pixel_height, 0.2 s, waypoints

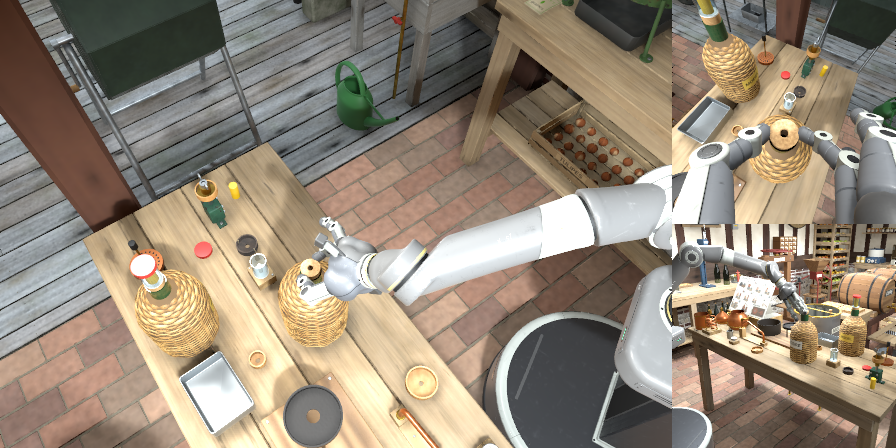R -50 959 456, -59 72 37, 49 -4 87, 33, tips 0 -29 175, 30 95 176, 0 27 177, -30 95 176. Base. Camera 1249, 0 86 50, 100 0 0

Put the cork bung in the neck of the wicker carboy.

R312268289500499500505t500497500i500500500m500503500r500501500 B499500500
